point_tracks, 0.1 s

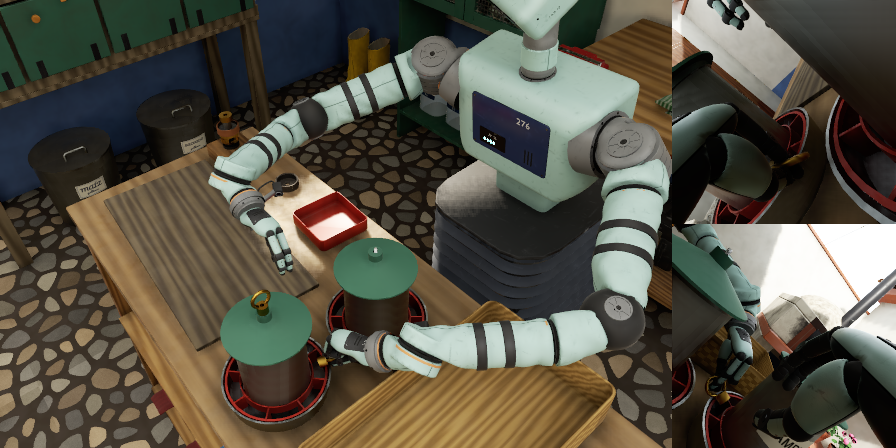R -96 75 1081, 31 94 17, 36 5 -93, 30, tips 13 18 105, 18 60 105, 3 61 105. L -1 240 1062, -29 60 75, 87 50 -6, 0, tips 7 -40 101, 16 -37 103, 6 -38 53. Base. Camera 936, -5 -74 -67
0: (259.5, 201.7, 1.061)
1: (277.9, 262.9, 1.104)
2: (285.5, 266.0, 1.058)
3: (0.013, 0.018, 0.105)
4: (0.018, 0.060, 0.105)
5: (0.003, 0.061, 0.105)
10: (355.9, 327.2, 0.972)
11: (339.1, 361.8, 1.061)
12: (329.3, 356.0, 1.062)
13: (0.007, -0.040, 0.101)
14: (0.016, -0.037, 0.103)
15: (0.006, -0.038, 0.053)
base: (0.000, 0.000, 0.000)

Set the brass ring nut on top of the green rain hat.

10: (355.8, 326.3, 0.971)
11: (339.1, 361.0, 1.059)
12: (329.3, 355.3, 1.061)
13: (0.015, -0.055, 0.094)
14: (0.018, -0.023, 0.095)
15: (0.006, -0.038, 0.052)
